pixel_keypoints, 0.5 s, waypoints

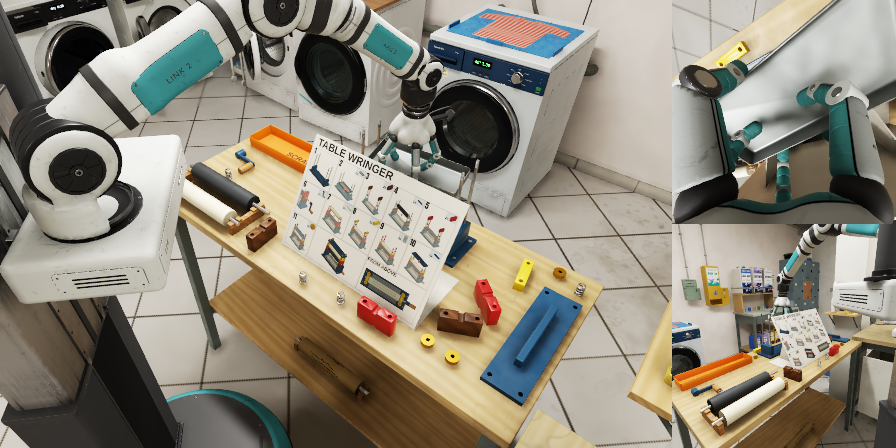R 174 -147 1176, -2 68 73, -51 62 -59, 109, tips 0 -73 146, 36 -12 144, 35 46 147, -34 45 147, -36 -12 144. Base. Camera 879, -1 -75 -67

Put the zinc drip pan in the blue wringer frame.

R569398570577441552552471566t500521500i500500500m500484498r501483497l500500500
